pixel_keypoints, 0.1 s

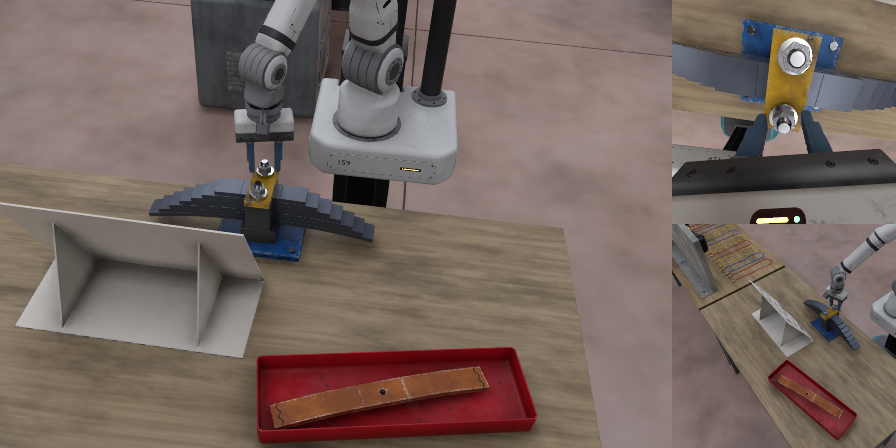R -144 -119 1468, -5 74 67, -99 5 -14, 40. Base. Camera 1059, 6 -74 -67

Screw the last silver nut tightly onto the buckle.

R427324491 B500500500
